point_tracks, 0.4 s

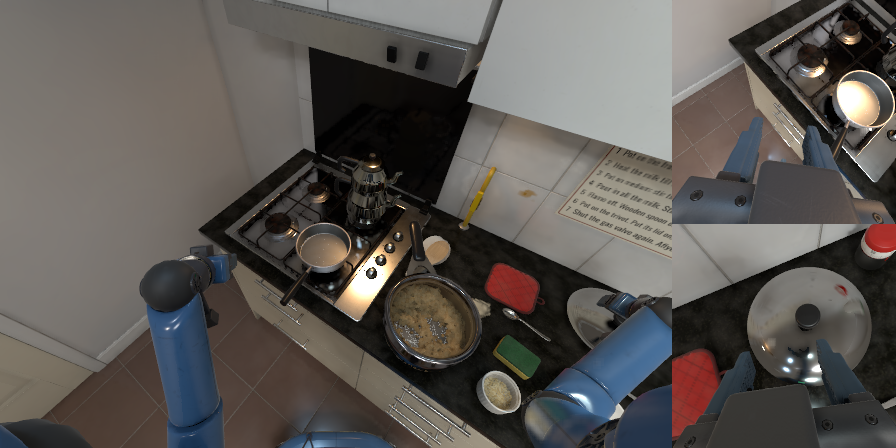R 725 226 758, 43 22 88, 68 57 -47, 70. L -259 84 664, -6 -3 100, 100 -7 6, 46. Base. Head 0 50. Camera 911, 0 -64 -77
0: (642.0, 313.9, 0.653)
1: (600.2, 299.3, 0.779)
2: (639.9, 324.4, 0.737)
10: (197.8, 270.9, 0.545)
11: (234.2, 259.4, 0.666)
12: (204.0, 261.8, 0.662)
base: (0.000, 0.000, 0.000)
head: (0.001, 0.872)

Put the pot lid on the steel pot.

0: (657.3, 320.3, 0.662)
1: (615.3, 305.8, 0.788)
2: (655.1, 332.1, 0.743)
10: (197.8, 271.0, 0.545)
11: (234.2, 259.5, 0.666)
12: (204.0, 261.9, 0.662)
head: (0.004, 0.871)
